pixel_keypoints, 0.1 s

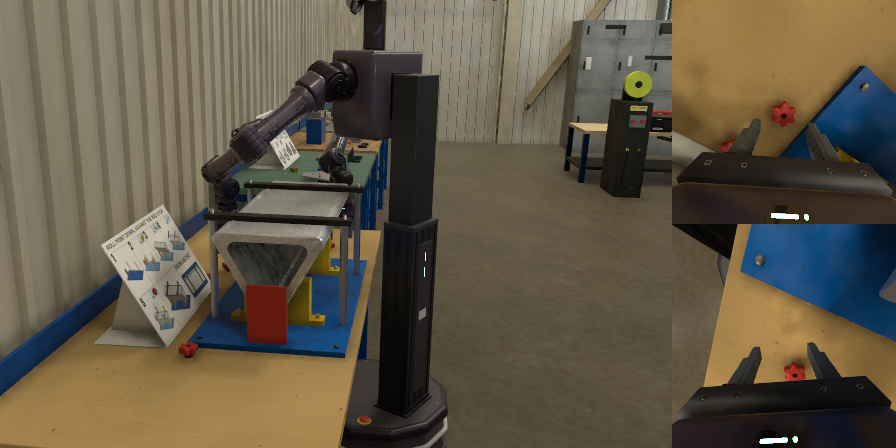R 16 42 2311, -2 96 27, -93 8 -35, 66. L -360 82 2140, -1 96 27, 91 -10 40, 66. Base. Camera 715, 2 -96 -27

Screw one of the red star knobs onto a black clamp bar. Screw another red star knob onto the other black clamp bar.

R503467502 L392483500 B500500500
